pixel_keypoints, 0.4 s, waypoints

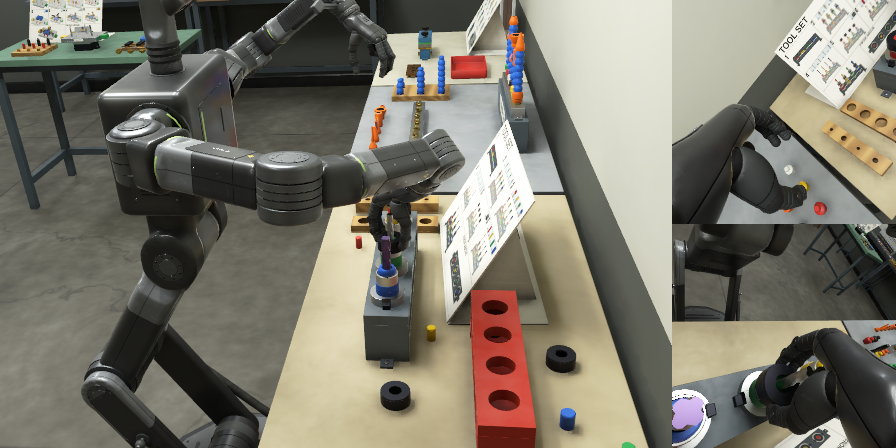R 105 29 1368, 5 89 46, -62 -33 71, 41, tips 13 19 124, 24 75 125, 6 75 125, -10 40 63, -21 39 57. L 84 -382 1783, 6 88 46, -88 -17 44, 57, tips 15 -11 124, 24 -83 126, 6 -83 125, -10 -40 66, -22 -40 59. Base. Camera 832, -7 -88 -46

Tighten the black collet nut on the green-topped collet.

R553435499552529501555512499t505515498i499492499m500493499r500500497l500500497 L530197500518268501548271499t501501500i500499500r500500500l500500500 B500500500
